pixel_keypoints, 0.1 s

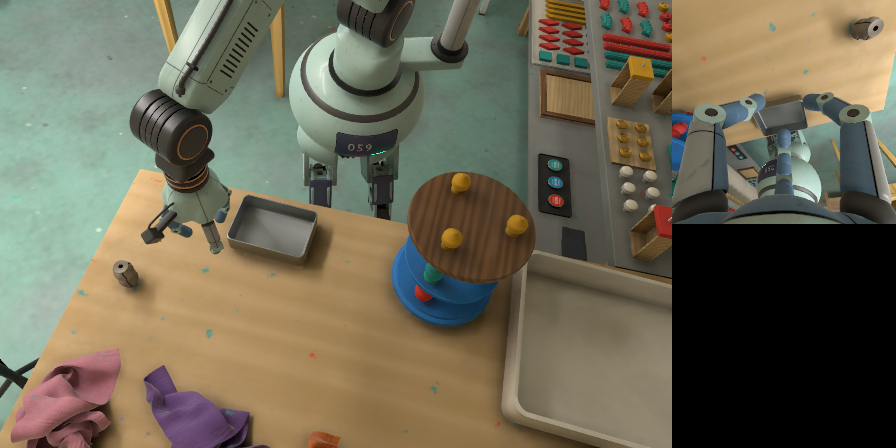R -215 12 830, -5 52 85, -49 -75 43, 50, tips 0 -33 147, 28 17 147, -29 17 147. Base. Camera 962, 6 -52 -85

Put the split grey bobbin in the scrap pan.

R328456524350543519339490523t500500500i500500500m500500500 B500500500
